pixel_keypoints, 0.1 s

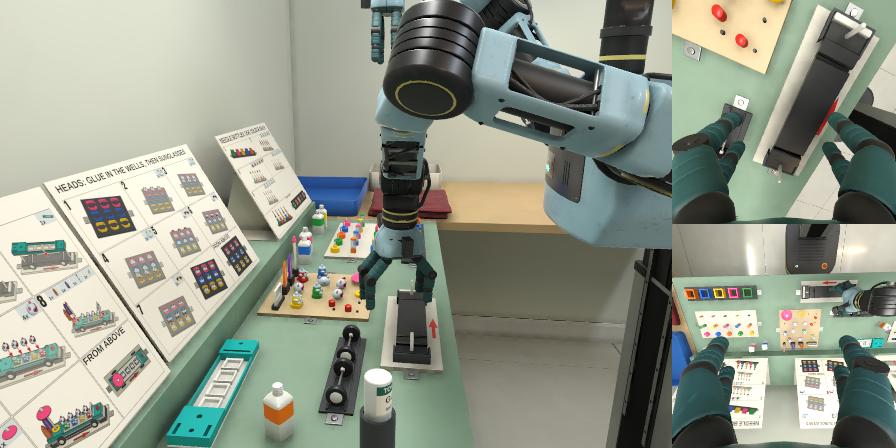R 104 -341 992, 2 96 28, -16 28 -95, 112, tips 19 -66 131, 19 66 131, -19 66 131, -19 -66 131. L 107 125 873, -1 94 35, 97 -8 23, 90, tips 19 53 131, 19 -53 131, -19 -53 131, -19 53 131. Base. Camera 450, -1 -96 -28

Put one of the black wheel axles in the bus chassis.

R551154500552251500548246500 L555515484576597501521617475t500500500i500500500m500500500r500500500 B500500500
